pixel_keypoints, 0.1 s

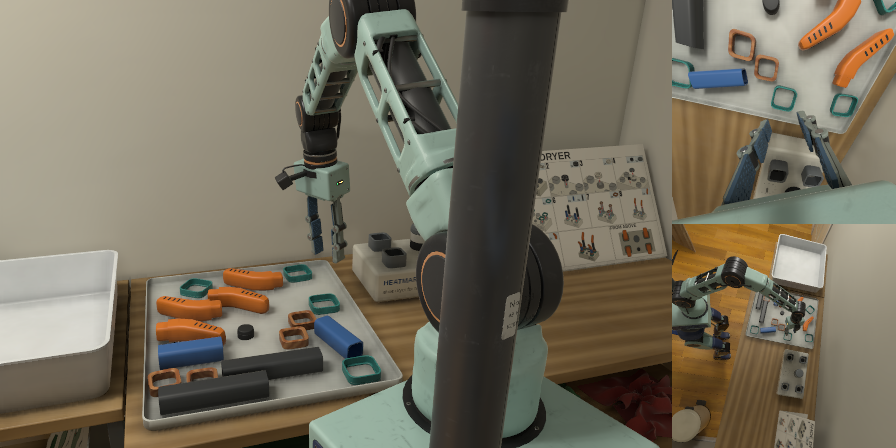R -17 47 1188, 6 90 43, -72 -26 64, 48. Base. Camera 608, 1 -94 -35

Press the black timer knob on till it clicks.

R466463479482554477458539478 B500500500
